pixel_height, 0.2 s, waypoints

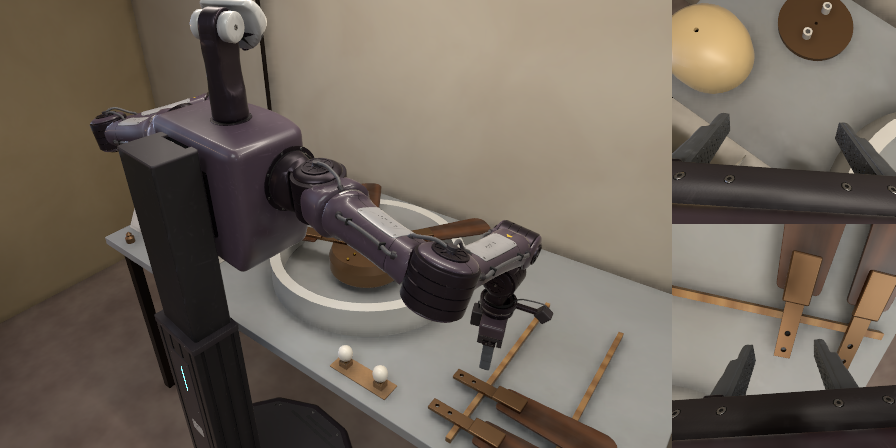R 287 825 791, -2 100 3, -39 2 -92, 60. L -298 708 1491, 10 84 53, 99 -1 -17, 110. Base. Camera 944, -2 53 85, 100 4 0

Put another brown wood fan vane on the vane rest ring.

R505363115497524498500 L250166236 B500500500
